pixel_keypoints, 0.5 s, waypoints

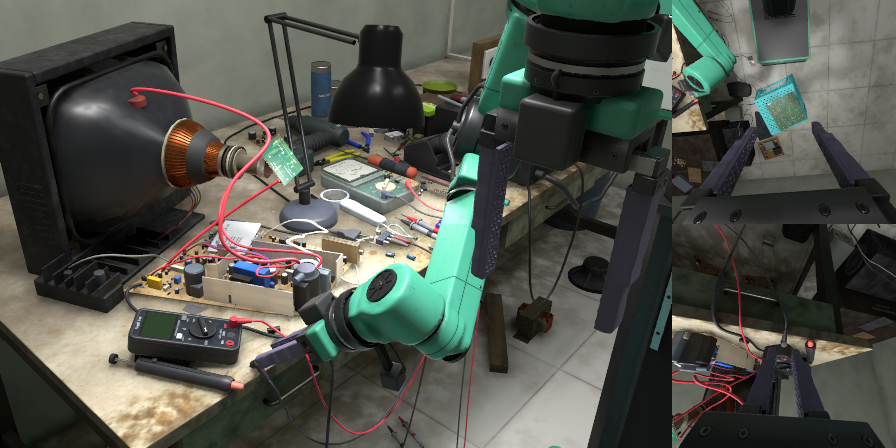R -80 165 841, -65 36 66, -53 40 -75, 21. L 139 40 442, -1 88 47, 73 33 -60, 80. Camera 588, 1 -88 -47

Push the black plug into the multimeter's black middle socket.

R485667534433691526415717526 L737333499
